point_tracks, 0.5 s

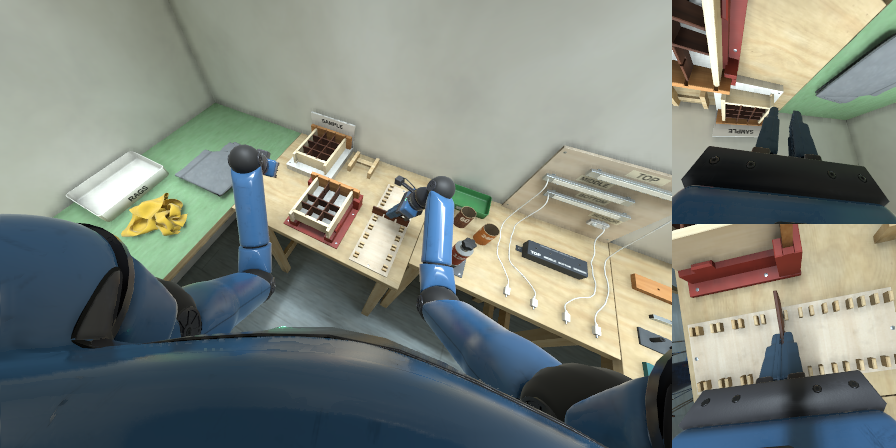R 206 -39 835, -42 27 87, 47 -76 46, 4. L -230 -191 774, -3 -15 99, -97 -25 -7, 18. Base. Camera 771, 0 -52 -85
0: (413.6, 201.0, 0.731)
1: (389.2, 214.8, 0.829)
2: (391.5, 210.1, 0.840)
10: (257.6, 164.0, 0.655)
11: (263.0, 166.3, 0.773)
12: (273.9, 169.2, 0.775)
base: (0.000, 0.000, 0.000)

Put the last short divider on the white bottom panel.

0: (391.8, 178.3, 0.688)
1: (368.7, 194.9, 0.787)
2: (370.9, 191.0, 0.796)
10: (257.5, 164.0, 0.655)
11: (263.0, 166.3, 0.773)
12: (273.8, 169.2, 0.775)
